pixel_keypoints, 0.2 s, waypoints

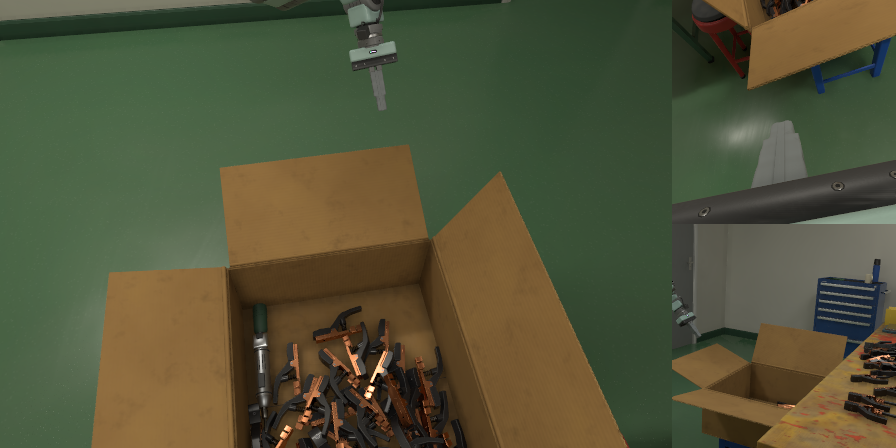R 115 -297 1277, 20 95 24, -98 19 6, 0. Base. Camera 1586, 0 -57 -82

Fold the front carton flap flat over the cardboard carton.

R535259513549329513539333513 B500500500
